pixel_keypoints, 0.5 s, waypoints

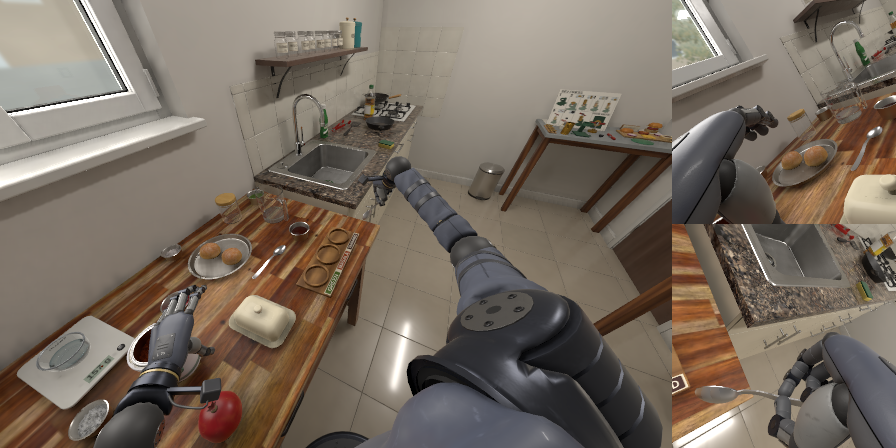R 167 -80 863, 10 74 67, -18 -64 74, 0, tips 18 38 106, 19 51 108, 7 44 64, -10 43 57, -21 41 52. L -301 220 522, -2 14 99, 24 96 -13, 96, tips 15 23 117, 21 -117 117, 4 -117 118, -13 -118 115, -27 -112 97. Base. Head -37 41. Camera 682, 0 -75 -66

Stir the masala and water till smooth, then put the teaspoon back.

R542426500543470500541465500t501505497i501497498m500500501r500500500l500500500 L333668499t499500500i500499499m500500500l499498498 B500500402
